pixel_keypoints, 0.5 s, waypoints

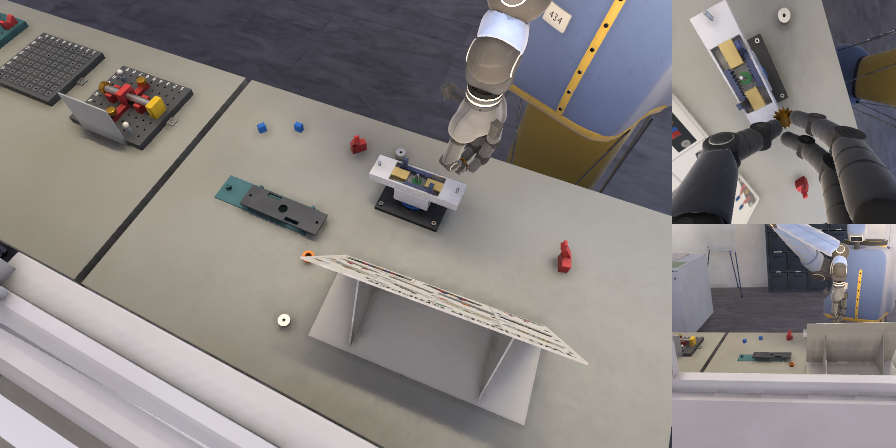R 259 -123 926, 9 48 87, 82 -54 21, 3, tips 0 -14 176, 15 17 179, -15 6 176. Base. Camera 1746, -6 -52 -85

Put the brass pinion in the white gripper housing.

R591351512584412513589404512t500507497i500491497m500500500 B500500500
